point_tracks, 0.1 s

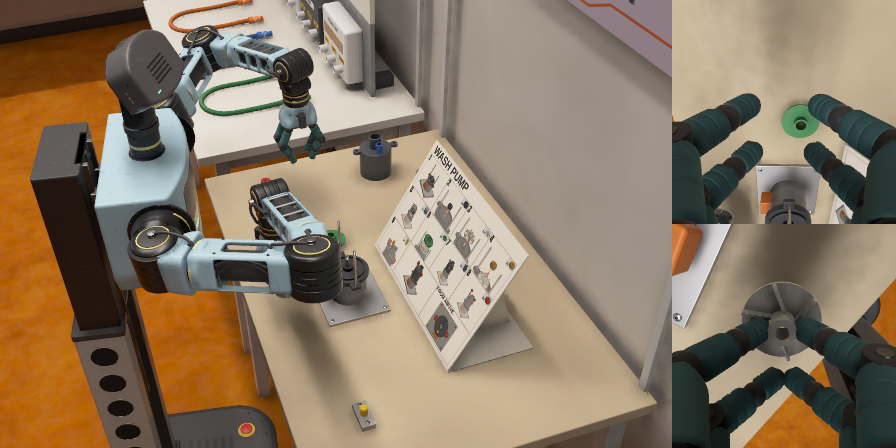R -120 121 1772, 4 78 62, -62 51 -60, 13, tips 19 -16 131, 19 14 131, -19 7 128, -19 -7 128. L -83 -169 1938, 4 78 62, 95 -23 22, 29, tips 19 23 131, 19 -23 131, -19 -23 131, -19 22 131. Base. Camera 1277, -4 -78 -62
0: (274.2, 236.1, 1.697)
1: (284.0, 275.4, 1.782)
2: (273.8, 283.8, 1.762)
3: (0.019, -0.016, 0.131)
4: (0.019, 0.014, 0.131)
5: (-0.019, 0.007, 0.128)
6: (-0.019, -0.007, 0.128)
10: (295.8, 106.1, 1.864)
11: (309.6, 148.6, 1.944)
12: (289.4, 153.0, 1.933)
13: (0.019, 0.023, 0.131)
14: (0.019, -0.023, 0.131)
15: (-0.019, -0.023, 0.131)
16: (-0.019, 0.022, 0.131)
base: (0.000, 0.000, 0.000)

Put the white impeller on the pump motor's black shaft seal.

0: (292.6, 214.7, 1.682)
1: (300.4, 257.4, 1.761)
2: (293.1, 261.8, 1.751)
3: (0.019, -0.011, 0.129)
4: (0.019, 0.006, 0.128)
5: (-0.019, 0.005, 0.128)
6: (-0.019, -0.005, 0.128)
13: (0.019, 0.024, 0.131)
